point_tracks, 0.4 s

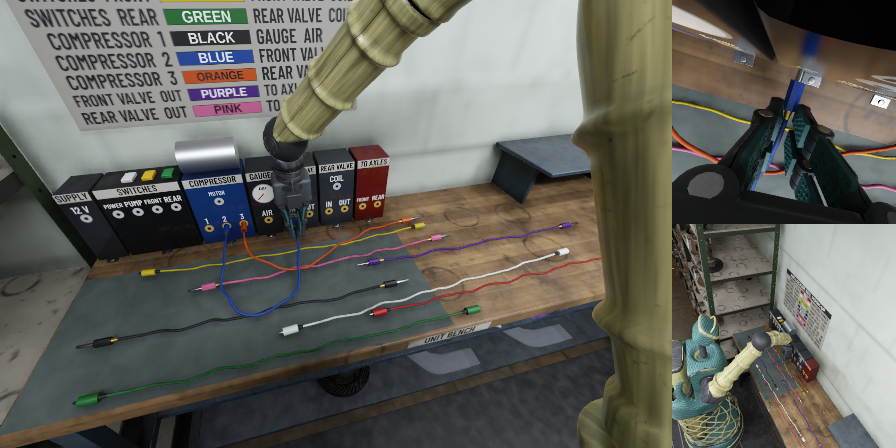R -100 5 698, -2 74 67, 97 -15 19, 13. Head -4 39. Camera 500, 0 -78 -62
0: (290.3, 184.9, 0.617)
1: (288.0, 226.2, 0.695)
2: (301.3, 224.2, 0.701)
head: (-0.066, 0.673)

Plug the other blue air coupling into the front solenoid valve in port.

0: (289.2, 181.4, 0.632)
1: (288.1, 220.8, 0.714)
2: (298.9, 219.1, 0.719)
